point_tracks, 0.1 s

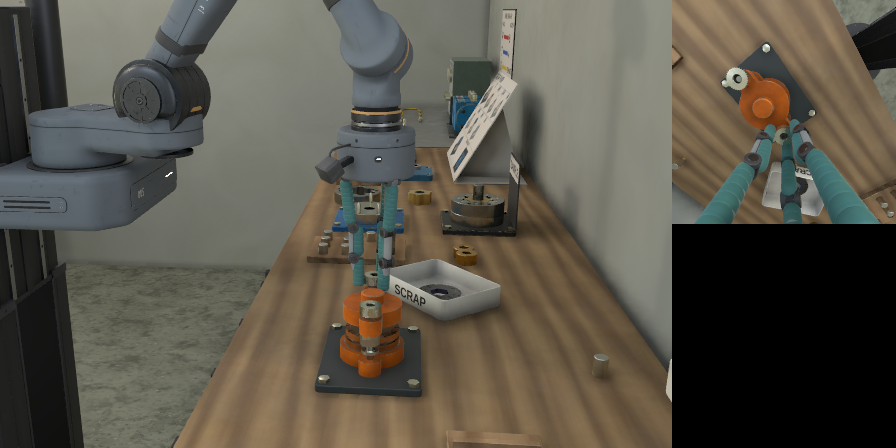R 52 69 995, 1 96 28, -100 1 0, 27. Base. Camera 1295, 0 -96 -28
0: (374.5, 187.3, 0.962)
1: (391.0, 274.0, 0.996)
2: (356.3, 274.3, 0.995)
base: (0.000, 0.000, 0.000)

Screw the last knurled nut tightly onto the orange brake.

0: (375.0, 187.2, 0.962)
1: (381.1, 275.2, 0.991)
2: (367.4, 272.7, 1.000)
